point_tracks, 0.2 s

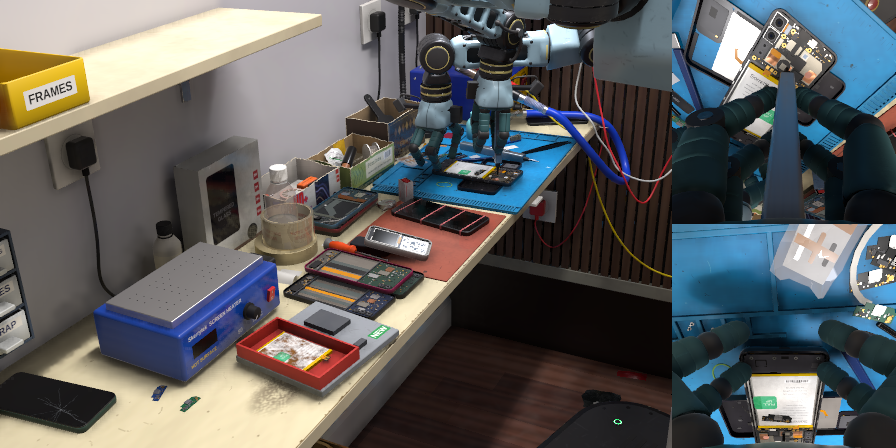R 199 -120 1730, 5 91 42, 53 -38 76, 44, tips 19 -30 114, 19 30 115, -19 33 116, -19 -33 116. L 285 -148 1640, -2 90 44, 5 44 -89, 7, tips 18 13 131, 19 -10 131, -19 -5 130, -19 5 130. Base. Camera 645, -5 -91 -42
0: (435.1, 104.3, 1.679)
1: (428.2, 167.9, 1.705)
2: (442.4, 157.2, 1.754)
3: (0.019, -0.030, 0.114)
4: (0.019, 0.030, 0.115)
5: (-0.019, 0.033, 0.116)
6: (-0.019, -0.033, 0.116)
10: (493.2, 82.4, 1.587)
11: (488.0, 146.7, 1.628)
12: (485.0, 141.6, 1.652)
13: (0.018, 0.013, 0.131)
14: (0.019, -0.010, 0.131)
15: (-0.019, -0.005, 0.130)
16: (-0.019, 0.005, 0.130)
base: (0.000, 0.000, 0.000)

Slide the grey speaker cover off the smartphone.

0: (435.2, 103.5, 1.679)
1: (428.3, 167.2, 1.705)
2: (442.5, 156.5, 1.754)
4: (0.019, 0.031, 0.114)
5: (-0.019, 0.019, 0.103)
6: (-0.019, -0.020, 0.104)
10: (493.5, 85.6, 1.589)
11: (487.4, 149.2, 1.633)
12: (485.2, 145.3, 1.651)
13: (0.018, -0.002, 0.125)
14: (0.017, 0.015, 0.117)
15: (-0.019, 0.015, 0.117)
16: (-0.019, -0.015, 0.117)
